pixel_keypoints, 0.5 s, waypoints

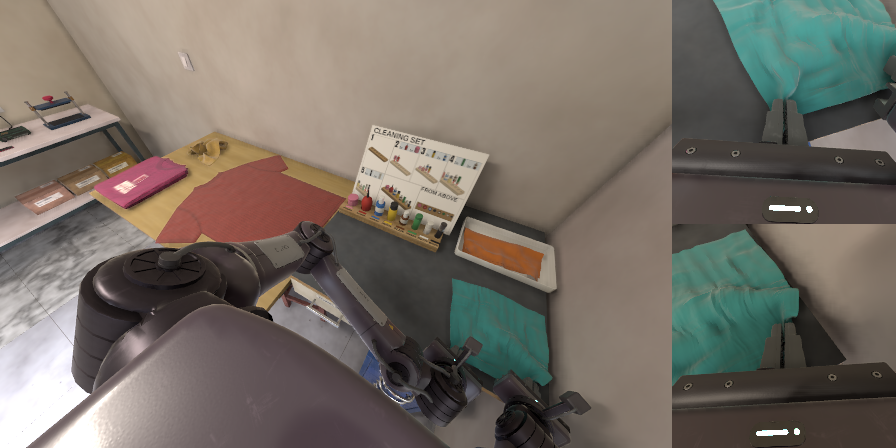R 443 369 512, 67 9 74, 55 62 -56, 2. L 300 319 556, 58 11 81, 62 58 -53, 2. Base. Head 38 48. Camera 645, 0 -67 -75

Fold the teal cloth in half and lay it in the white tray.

R692780492685729499699747491 L611718492625697490615681497 B500500499
